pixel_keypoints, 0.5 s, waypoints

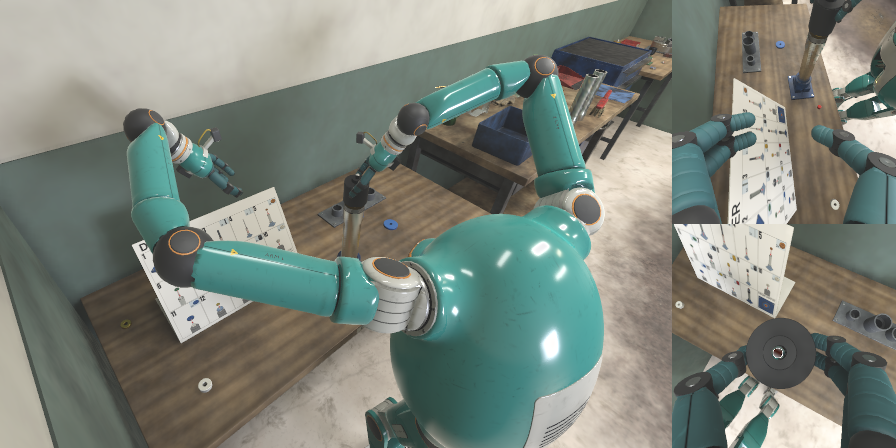R 59 -107 973, -50 56 67, 31 -60 74, 60, tips 0 -42 145, 12 35 147, -12 35 147. L -246 -96 869, 51 37 78, 53 57 -62, 57, tips 0 37 136, 12 -37 137, -12 -37 137. Base. Camera 921, 5 -75 -66

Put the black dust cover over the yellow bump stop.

R545410520517463524523444512t500523496i500481496m500481497 L358401500403451503393429498t500500500i500500500m500500500 B500500500
